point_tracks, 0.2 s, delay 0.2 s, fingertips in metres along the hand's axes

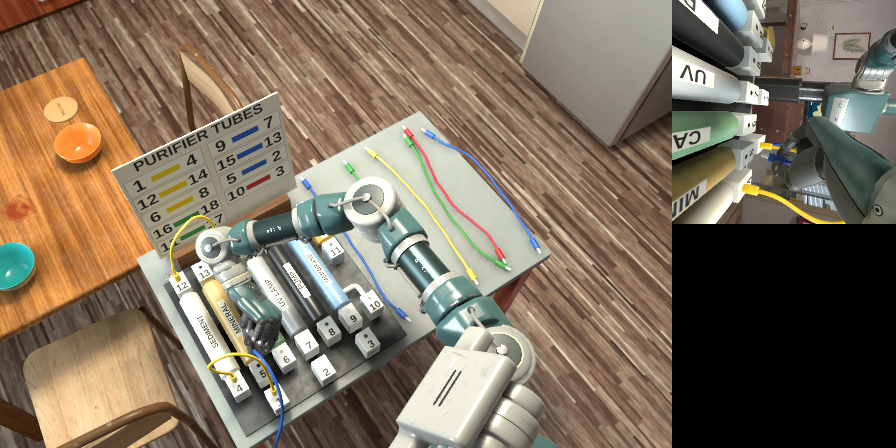R -156 250 1213, -17 98 15, 95 20 -25, 0, tips 19 36 124, 19 58 125, 7 45 62, -10 43 56, -22 42 51. Base. Camera 2092, -1 -50 -87
0: (264.7, 291.7, 1.196)
1: (251.0, 349.0, 1.216)
2: (260.4, 351.5, 1.211)
3 thumb: (0.019, 0.036, 0.124)
4 index: (0.019, 0.058, 0.125)
5 middle: (0.007, 0.045, 0.062)
6 ring: (-0.010, 0.043, 0.056)
7 little: (-0.022, 0.042, 0.051)
base: (0.000, 0.000, 0.000)

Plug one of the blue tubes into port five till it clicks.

0: (263.8, 298.4, 1.209)
1: (251.3, 355.6, 1.227)
2: (260.4, 358.0, 1.221)
3 thumb: (0.023, 0.059, 0.114)
4 index: (0.020, 0.035, 0.114)
6 ring: (-0.010, 0.044, 0.056)
7 little: (-0.021, 0.041, 0.051)
